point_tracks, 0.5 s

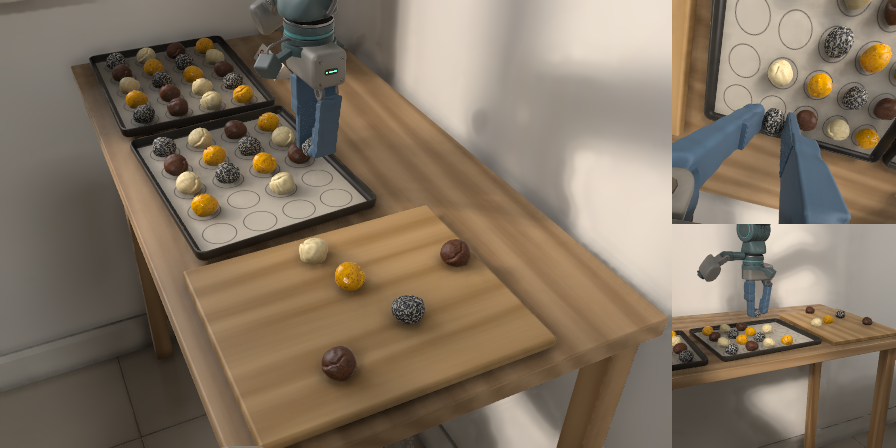R -36 -117 997, -1 81 59, -49 -52 70, 26. Camera 555, 0 -80 -59
0: (308.1, 56.8, 0.927)
1: (316.8, 145.7, 0.981)
2: (301.5, 131.2, 1.014)

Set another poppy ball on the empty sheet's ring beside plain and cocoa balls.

0: (309.1, 57.6, 0.925)
1: (317.3, 146.1, 0.981)
2: (303.0, 132.4, 1.011)
